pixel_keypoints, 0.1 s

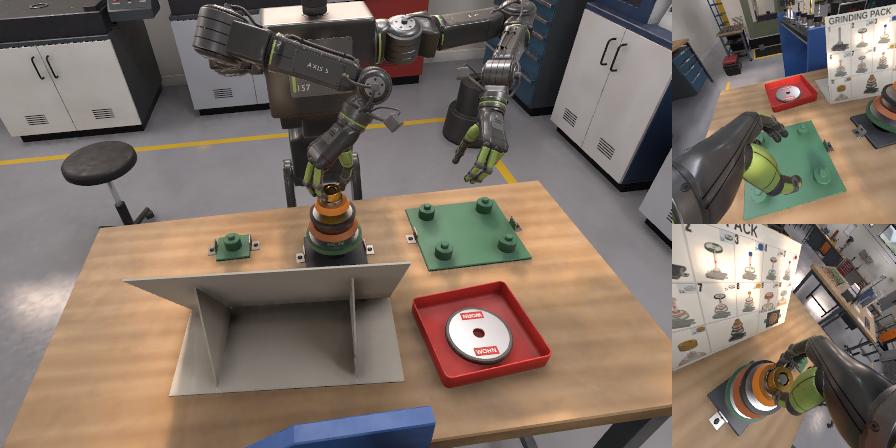R -8 -70 893, 4 75 66, -89 33 -33, 32, tips 12 24 124, 25 69 126, 7 72 125, -10 43 56, -22 42 51. L 296 -129 995, -43 74 51, -22 -64 74, 62, tips 15 -8 124, 24 -85 125, 6 -85 126, -10 -40 66, -21 -40 59. Base. Camera 723, -4 -75 -66

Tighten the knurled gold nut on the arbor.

R492372502504445496487450509t510517496i498490498m499489496r500500501l501500500 L658348500619402498633429503t500500500i500500500m500499500r501500499l500500500 B500500500
